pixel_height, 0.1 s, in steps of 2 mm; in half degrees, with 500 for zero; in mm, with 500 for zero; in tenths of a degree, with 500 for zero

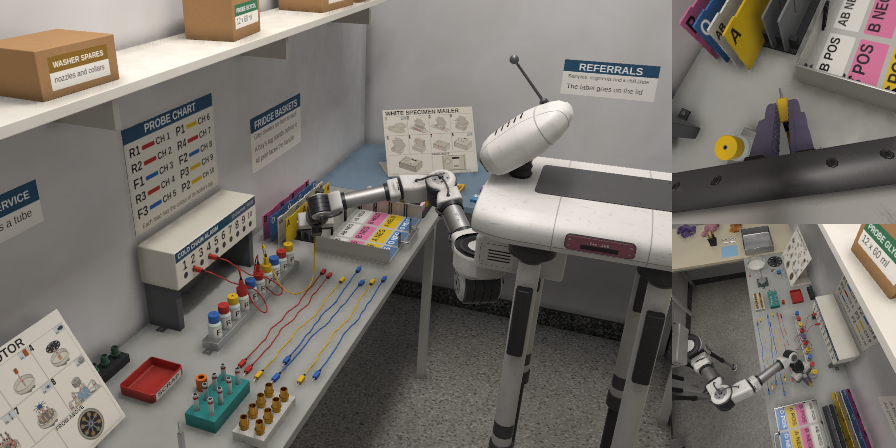R -76 954 1966, -13 70 70, 98 0 17, 11. Base. Camera 1934, 0 43 90, 100 0 0

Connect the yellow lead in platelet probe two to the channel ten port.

R303220509500470501489 B500500500
